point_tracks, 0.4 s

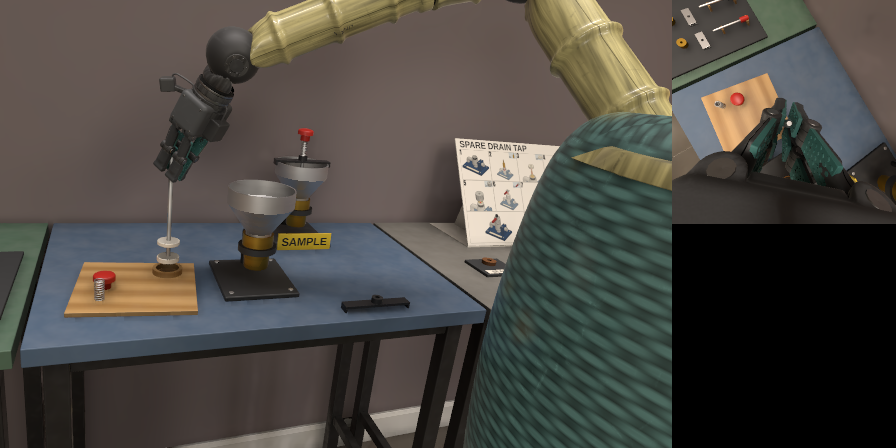R -291 -104 928, -56 71 43, 39 -23 89, 7. Camera 1215, 13 -94 -30
0: (201.6, 110.3, 0.877)
1: (166.0, 165.5, 0.916)
2: (176.2, 163.5, 0.940)

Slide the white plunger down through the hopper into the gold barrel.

0: (213.1, 54.8, 0.849)
1: (178.0, 114.1, 0.893)
2: (185.9, 113.6, 0.911)
